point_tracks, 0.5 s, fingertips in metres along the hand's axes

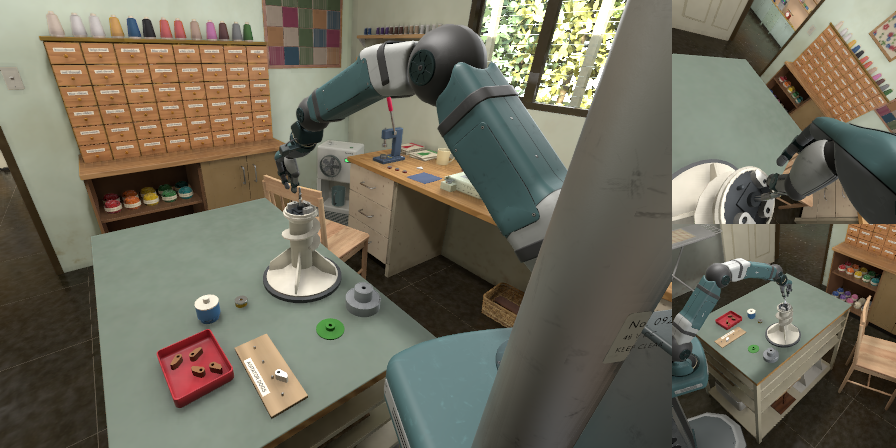R -124 -102 919, 5 85 52, -66 -37 66, 7, tips 16 31 124, 16 62 126, 6 44 70. Base. Camera 635, 2 -89 -46
0: (283.9, 142.1, 0.856)
1: (292.3, 186.8, 0.910)
2: (286.6, 183.8, 0.928)
3 thumb: (0.016, 0.031, 0.124)
4 index: (0.016, 0.062, 0.126)
5 middle: (0.006, 0.044, 0.070)
base: (0.000, 0.000, 0.000)

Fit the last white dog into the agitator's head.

0: (282.5, 142.3, 0.819)
1: (291.3, 189.0, 0.872)
2: (285.2, 186.0, 0.890)
3 thumb: (0.015, 0.031, 0.125)
4 index: (0.015, 0.062, 0.125)
5 middle: (0.006, 0.044, 0.073)
